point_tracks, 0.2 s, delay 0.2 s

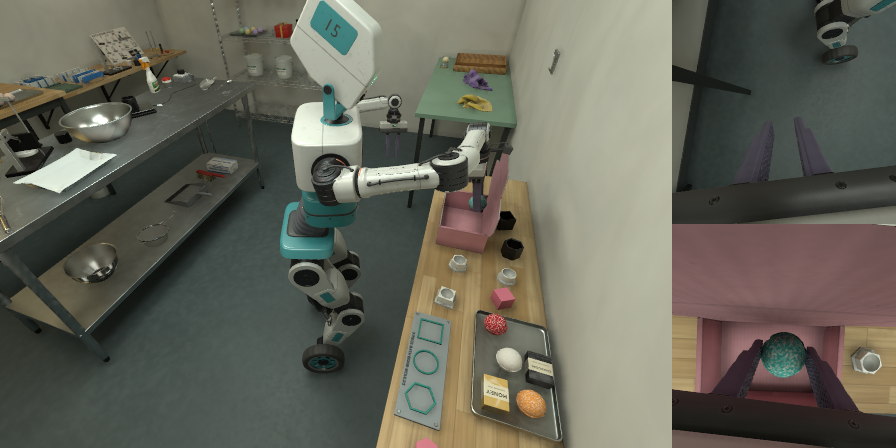R 501 -75 1164, 23 80 55, -42 59 -69, 61. L 278 -342 1653, 2 88 48, -100 3 0, 30. Base. Camera 852, -3 -76 -65
0: (477.4, 171.4, 1.098)
1: (478.6, 195.6, 1.191)
2: (475.8, 208.1, 1.136)
10: (392.0, 130.4, 1.596)
11: (385.6, 154.8, 1.653)
12: (395.6, 154.6, 1.653)
base: (0.000, 0.000, 0.000)

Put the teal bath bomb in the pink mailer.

0: (479.6, 166.1, 1.136)
1: (480.1, 189.7, 1.230)
2: (479.4, 201.1, 1.176)
10: (392.0, 130.4, 1.596)
11: (385.6, 154.8, 1.653)
12: (395.6, 154.5, 1.653)
